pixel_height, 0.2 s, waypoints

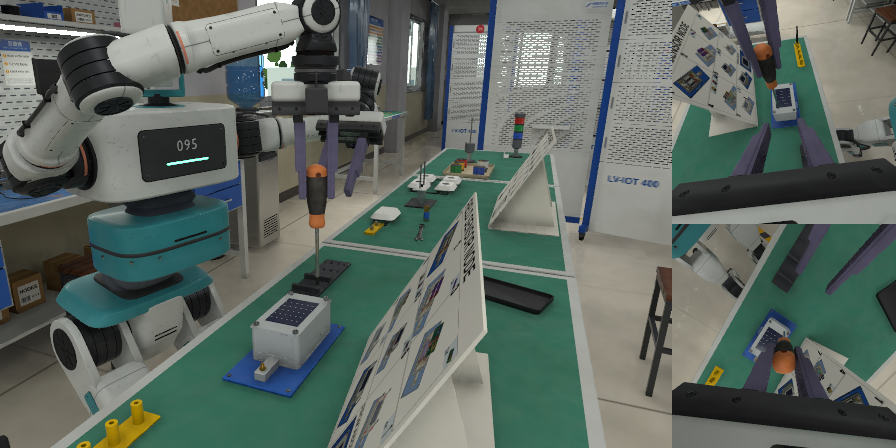R -29 175 757, 1 100 0, 100 -1 7, 32. L -2 198 889, -24 71 -66, -94 0 34, 46. Base. Camera 427, 0 29 96, 100 -1 0

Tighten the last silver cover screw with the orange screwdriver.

R319190251499448501468 L333186229
